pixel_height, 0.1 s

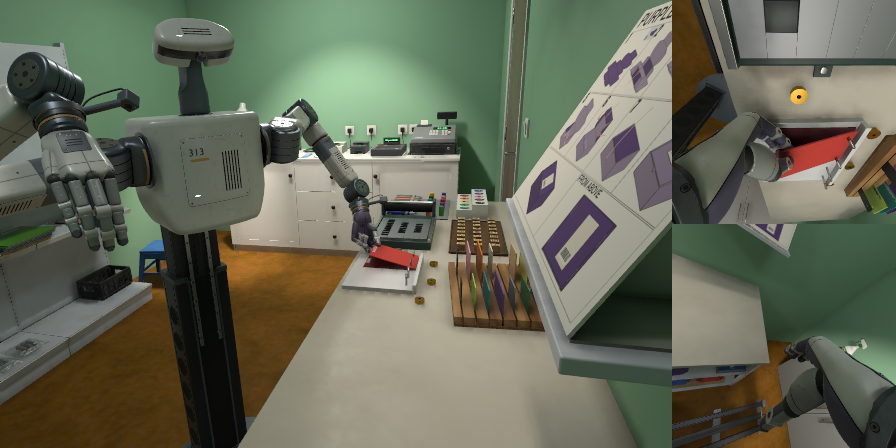R -330 176 596, 0 100 0, 64 0 -77, 96, tips 15 -12 123, 21 106 124, 4 106 125, -13 107 122, -28 104 102. L 112 503 1367, 34 23 -91, 23 -96 -15, 0, tips 15 -38 124, 23 -53 125, 5 -53 126, -10 -43 56, -22 -41 51. Base. Camera 559, -1 29 96, 100 5 0

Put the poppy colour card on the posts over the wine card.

R104228383 L376244059500500500508t500504499i500494500m500495499r500500500l500500500
